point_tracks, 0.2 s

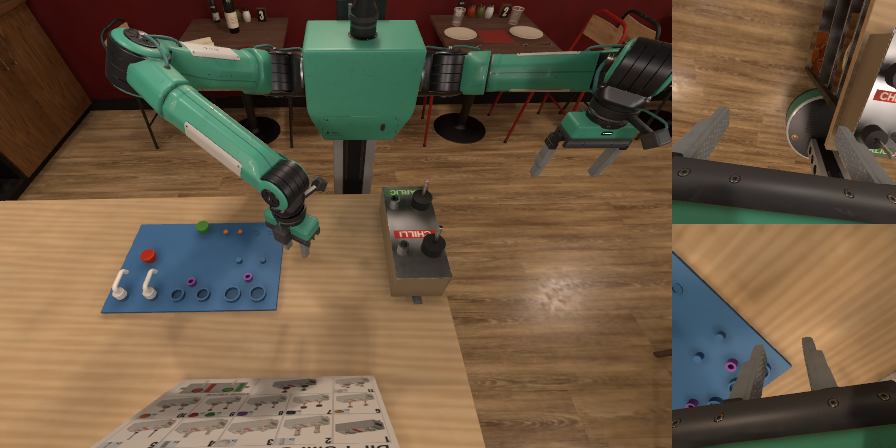R -92 57 736, 1 62 79, 86 39 -32, 38. L 471 -111 642, 1 62 79, -100 0 1, 110. Base. Camera 758, -1 -62 -79
0: (289.5, 214.6, 0.642)
1: (285.9, 242.1, 0.746)
2: (306.1, 252.4, 0.727)
10: (604.0, 117.4, 0.548)
11: (532.9, 169.1, 0.643)
12: (596.7, 169.0, 0.642)
base: (0.000, 0.000, 0.000)

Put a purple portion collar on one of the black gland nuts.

0: (266.3, 222.7, 0.657)
1: (265.1, 249.5, 0.759)
2: (285.9, 257.7, 0.744)
10: (603.8, 117.6, 0.548)
11: (532.8, 169.2, 0.643)
12: (596.6, 169.1, 0.642)
